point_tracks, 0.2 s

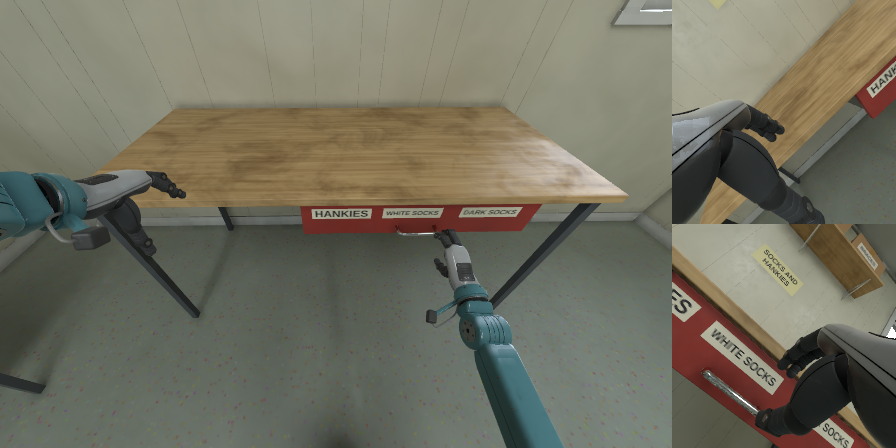R 272 67 639, -1 -21 98, -1 -98 -21, 54, tips 15 12 124, 21 81 125, 4 82 125. L -303 -8 425, 3 50 87, -8 87 -50, 96, tips 15 10 123, 21 -104 125, 4 -105 125. Base. Head 0 45. Camera 1226, 0 -71 -71
0: (461.2, 265.6, 0.522)
1: (436.6, 261.6, 0.647)
2: (439.0, 234.8, 0.631)
3: (0.015, 0.012, 0.124)
4: (0.021, 0.081, 0.125)
5: (0.004, 0.082, 0.125)
10: (104.8, 171.6, 0.321)
11: (147.7, 248.4, 0.396)
12: (176.3, 191.8, 0.453)
13: (0.015, 0.010, 0.123)
14: (0.021, -0.104, 0.125)
15: (0.004, -0.105, 0.125)
base: (0.000, 0.000, 0.000)
head: (-0.001, 0.784)

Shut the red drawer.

0: (471.6, 271.8, 0.494)
1: (443.7, 268.5, 0.620)
2: (446.5, 237.4, 0.604)
3: (0.015, 0.008, 0.124)
4: (0.021, 0.085, 0.125)
5: (0.004, 0.085, 0.125)
10: (104.8, 171.5, 0.321)
11: (147.7, 248.3, 0.396)
12: (176.2, 191.8, 0.453)
13: (0.015, 0.011, 0.123)
14: (0.021, -0.104, 0.126)
